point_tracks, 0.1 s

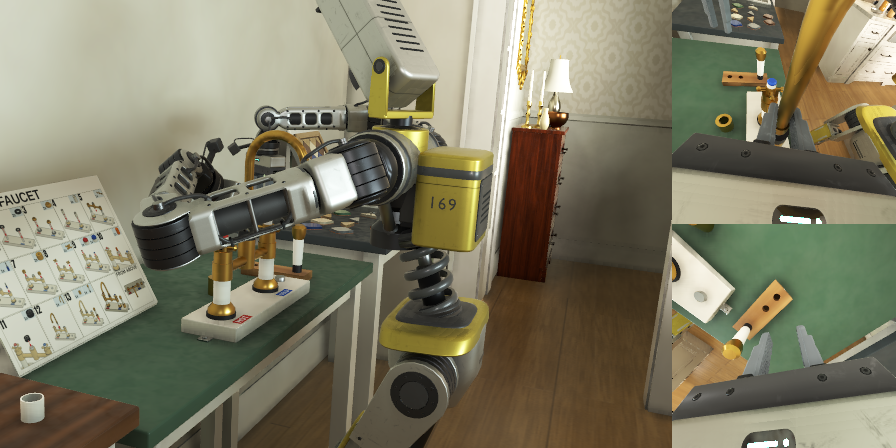R -183 -57 1804, -6 98 20, -64 -20 74, 35. L -178 -29 1451, 48 32 81, 81 17 -55, 18. Base. Camera 502, 6 -98 -20
0: (264.6, 153.0, 1.780)
1: (268.8, 202.2, 1.784)
2: (256.4, 198.5, 1.824)
10: (210.4, 187.3, 1.354)
11: (254.4, 210.4, 1.441)
12: (240.4, 207.4, 1.462)
base: (0.000, 0.000, 0.000)

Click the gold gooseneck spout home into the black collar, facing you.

0: (264.7, 153.0, 1.779)
1: (268.8, 202.2, 1.784)
2: (256.5, 198.4, 1.824)
10: (210.2, 194.7, 1.357)
11: (250.8, 216.4, 1.449)
12: (243.5, 214.8, 1.460)
